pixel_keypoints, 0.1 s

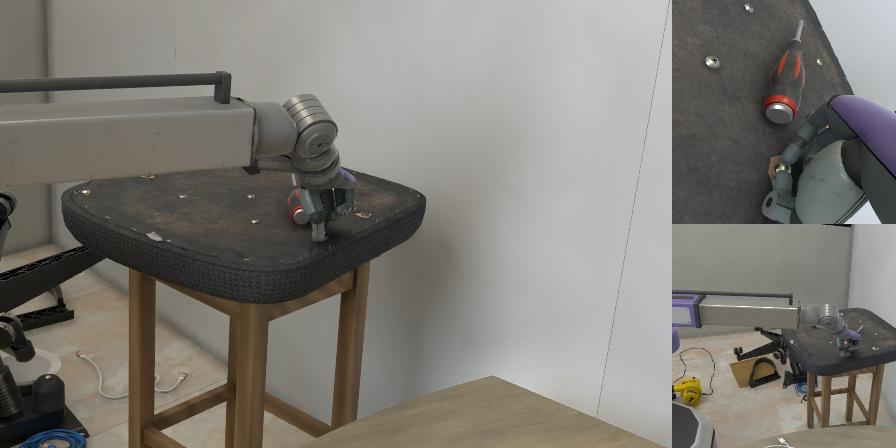R -20 20 1608, 11 94 33, 11 -34 93, 0, tips 17 36 104, 19 59 104, 6 36 86, -9 31 78, -18 32 70. Camera 783, 7 -93 -35

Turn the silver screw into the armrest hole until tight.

R478404502484524499487515502t500501498i500497499m500499497r500499497l501500498
